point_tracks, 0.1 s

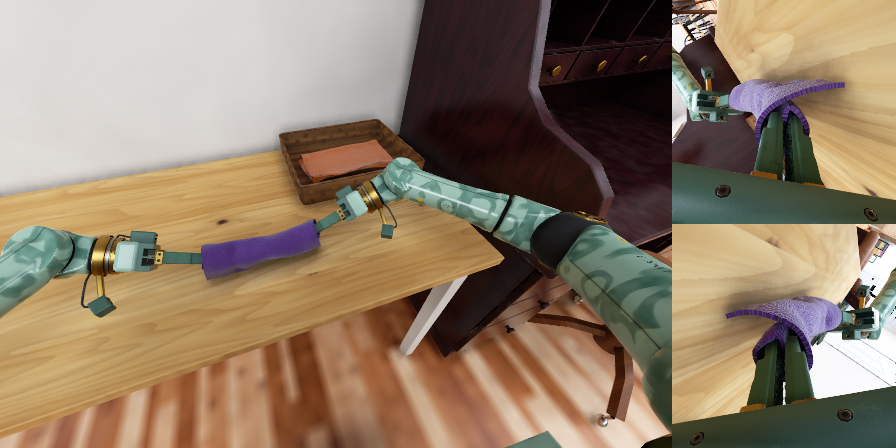R -45 11 537, -86 50 13, -12 4 -99, 4. L -269 69 482, 85 11 51, -52 11 85, 4. Base. Head -14 46. Camera 1238, 0 -70 -72
0: (361.9, 200.4, 0.522)
1: (316.0, 227.5, 0.549)
2: (313.8, 228.2, 0.525)
10: (122.1, 255.2, 0.421)
11: (200.1, 257.6, 0.492)
12: (200.6, 257.7, 0.471)
base: (0.000, 0.000, 0.000)
head: (-0.250, 0.799)

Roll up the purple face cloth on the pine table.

0: (364.5, 205.4, 0.512)
1: (318.2, 233.8, 0.538)
2: (316.1, 234.3, 0.518)
10: (120.7, 262.2, 0.411)
11: (200.1, 265.1, 0.482)
12: (200.8, 265.0, 0.465)
head: (-0.248, 0.799)
